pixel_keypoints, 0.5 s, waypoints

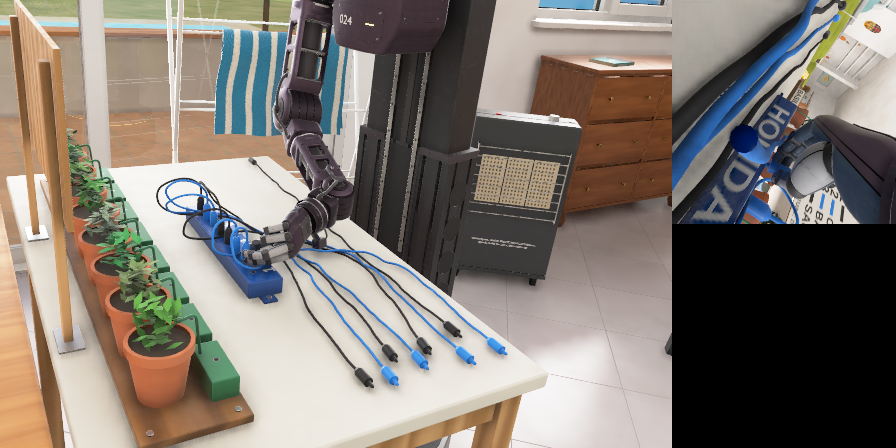R -144 48 1075, -96 24 -15, 24 41 -88, 7, tips 9 30 104, 19 48 105, 5 50 106, -8 36 47, -18 35 43. Base. Camera 536, 9 -91 -40

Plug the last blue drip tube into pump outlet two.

R481517502411538499413547504t500500500i500500500m499500500r500499500l500499501 B500499500
